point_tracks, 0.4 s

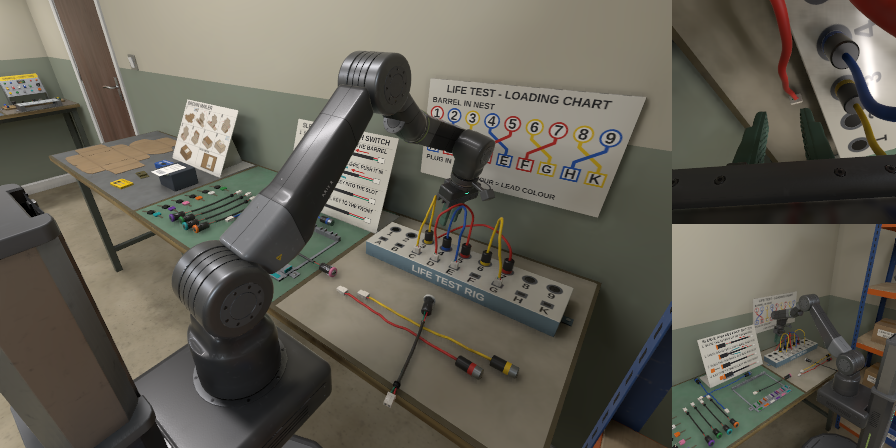R 323 -15 1015, -8 76 65, -86 27 -43, 31. Base. Camera 605, -2 -86 -51
0: (460.6, 183.2, 0.937)
1: (453.9, 215.6, 1.026)
2: (441.0, 220.3, 1.004)
base: (0.000, 0.000, 0.000)

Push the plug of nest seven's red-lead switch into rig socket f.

0: (456.8, 183.9, 0.949)
1: (450.4, 217.3, 1.032)
2: (439.4, 221.6, 1.012)
